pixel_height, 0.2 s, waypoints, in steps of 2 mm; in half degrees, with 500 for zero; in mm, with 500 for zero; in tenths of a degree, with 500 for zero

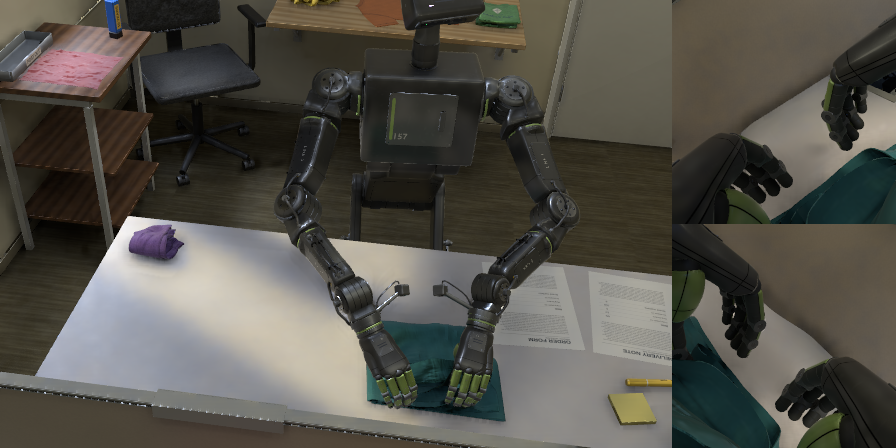R 186 1250 1110, 25 96 -11, 42 -21 -89, 44, tips 15 17 124, 21 76 125, 4 76 125, -13 77 121, -28 78 109. L 292 1243 1110, -21 96 -17, 18 21 96, 45, tips 15 -17 125, 21 -76 126, 4 -77 125, -13 -77 122, -27 -79 109. Base. Camera 2027, 2 60 80, 100 -4 0

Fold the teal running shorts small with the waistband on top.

R401395388497499499499t499501501i500500500m500501500r500500500l500500500 L453394392496501500501t500500500i500499499m500500500r500500500l500500500 B499500500
